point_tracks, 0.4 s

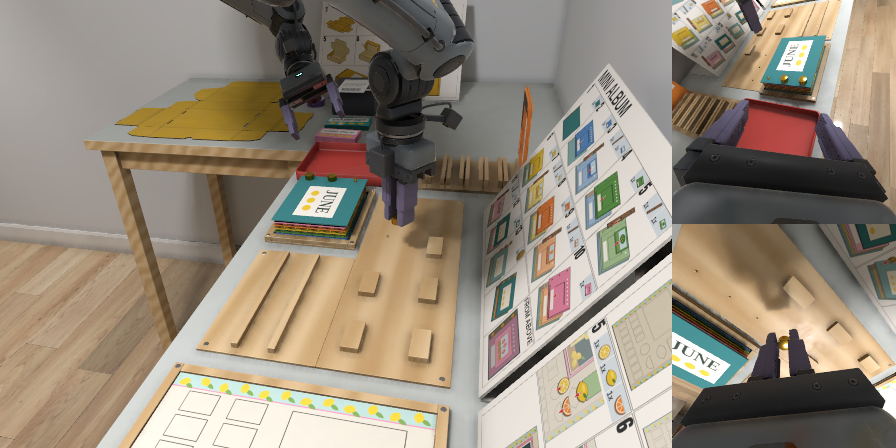R 96 -17 775, 5 86 52, 62 38 -69, 17. L -40 -210 1045, 26 88 -41, -89 38 25, 94. Base. Camera 463, -5 -86 -52
0: (399.2, 137.9, 0.713)
1: (389.9, 207.8, 0.788)
2: (407.1, 216.6, 0.762)
10: (301.8, 76.0, 1.093)
11: (291.2, 132.2, 1.059)
12: (340.2, 108.4, 1.030)
base: (0.000, 0.000, 0.000)

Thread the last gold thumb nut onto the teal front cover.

0: (377.1, 112.6, 0.772)
1: (368.9, 183.5, 0.836)
2: (387.3, 183.6, 0.832)
10: (301.8, 75.8, 1.094)
11: (291.2, 131.9, 1.059)
12: (340.2, 108.2, 1.031)
